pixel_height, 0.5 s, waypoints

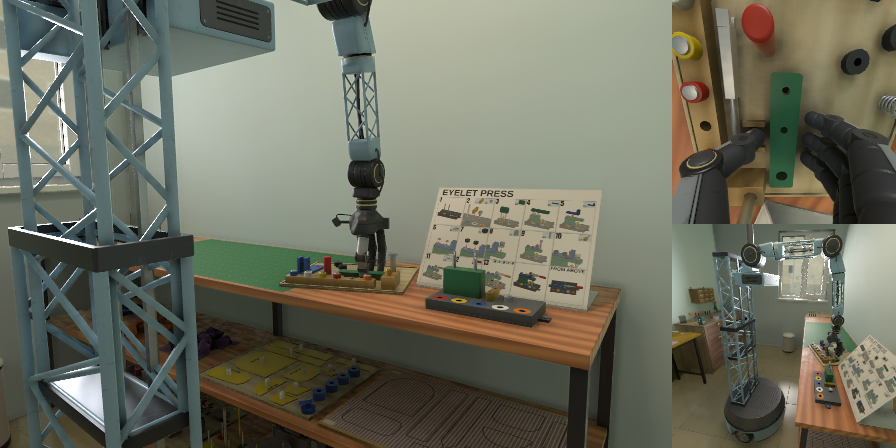R 87 298 1335, 1 100 3, 32 -4 95, 49, tips 0 -38 176, 30 35 178, 0 34 179, -30 35 178. Base. Camera 332, 0 12 99, 100 1 0

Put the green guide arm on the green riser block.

R366269031500500500470t500511500i500488500m500489500r500490500
